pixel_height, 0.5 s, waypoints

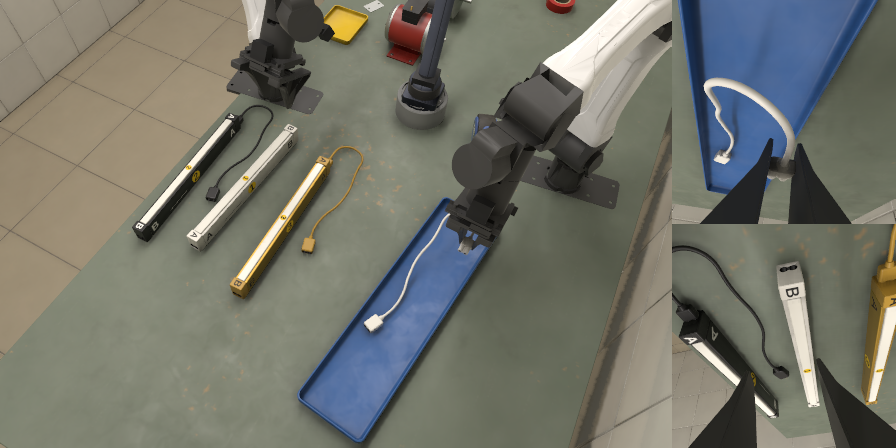R -102 712 732, -25 89 -37, 85 2 -53, 47. L 210 745 452, -25 90 -37, 85 2 -52, 17. Camera 826, 0 84 54, 100 0 0

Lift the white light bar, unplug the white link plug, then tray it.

R278096114500500500499 L469247037504499496490
